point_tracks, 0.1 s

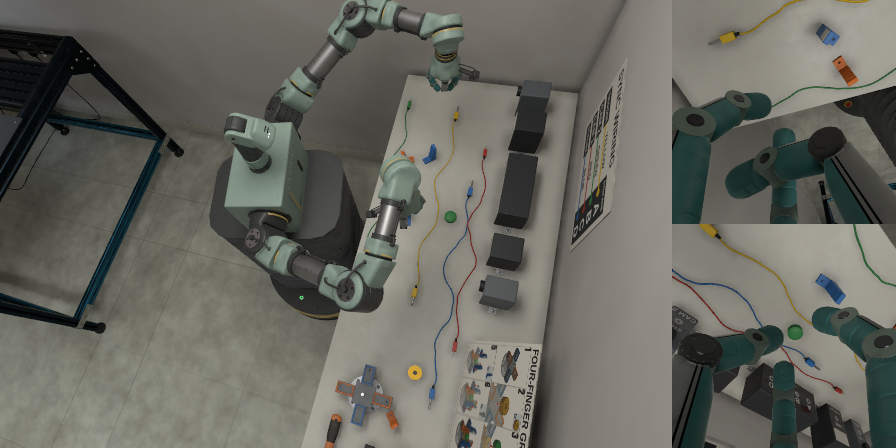R 188 -24 1210, 19 36 92, 8 -93 35, 32, tips 0 -9 144, 27 16 151, -27 16 151. L 329 -410 1346, 19 36 91, -7 93 -35, 29, tips 0 -29 102, 17 -9 147, -17 -9 147. Base. Camera 1437, -19 -36 -91
0: (401.6, 196.1, 1.100)
1: (403.5, 223.1, 1.201)
2: (403.9, 205.4, 1.219)
3: (0.000, -0.009, 0.144)
4: (0.027, 0.016, 0.151)
5: (-0.027, 0.016, 0.151)
10: (444.5, 61.5, 1.236)
11: (442.9, 95.4, 1.337)
12: (442.8, 82.2, 1.355)
13: (0.000, -0.029, 0.102)
14: (0.017, -0.009, 0.147)
15: (-0.017, -0.009, 0.147)
base: (0.000, 0.000, 0.000)

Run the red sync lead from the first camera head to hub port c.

0: (401.5, 196.1, 1.100)
1: (403.5, 221.1, 1.203)
2: (403.8, 207.3, 1.217)
3: (0.000, 0.019, 0.119)
4: (0.017, 0.010, 0.147)
5: (-0.017, 0.010, 0.147)
10: (444.4, 61.5, 1.236)
11: (442.9, 95.3, 1.338)
12: (442.8, 82.3, 1.354)
14: (0.017, -0.010, 0.147)
15: (-0.017, -0.010, 0.147)
